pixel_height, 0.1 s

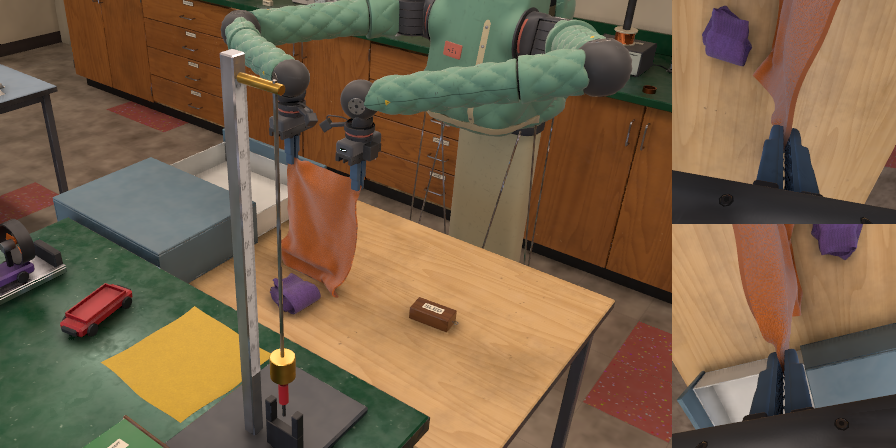R -97 773 1629, 0 100 0, -65 0 -76, 4. L 63 773 1492, 0 100 0, 64 0 77, 4. Base. Camera 1065, 1 51 86, 100 -2 0

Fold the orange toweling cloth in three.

R301165255500500500496 L365192254500500500503 B500500500
